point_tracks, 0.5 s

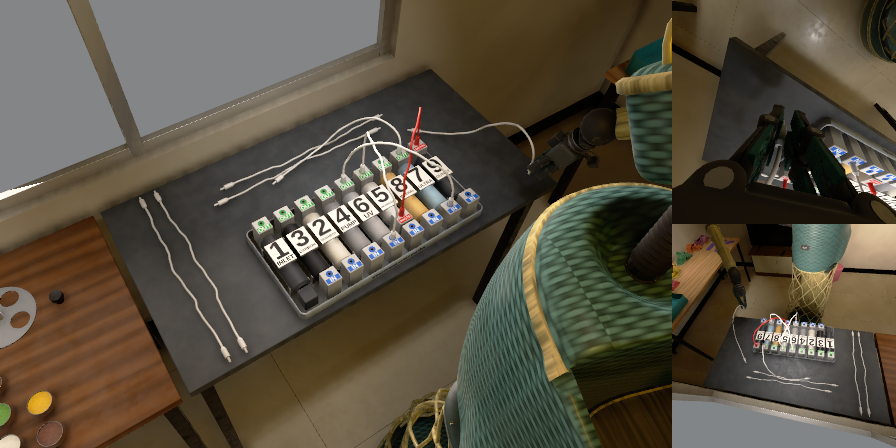R 552 -150 1510, -28 33 90, -67 61 -43, 13. Base. Camera 1295, 2 -58 -82
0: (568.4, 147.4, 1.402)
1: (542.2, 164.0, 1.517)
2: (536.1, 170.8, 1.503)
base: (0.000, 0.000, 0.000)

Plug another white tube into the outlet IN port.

0: (517.3, 161.1, 1.374)
1: (495.2, 176.5, 1.489)
2: (490.0, 180.0, 1.482)
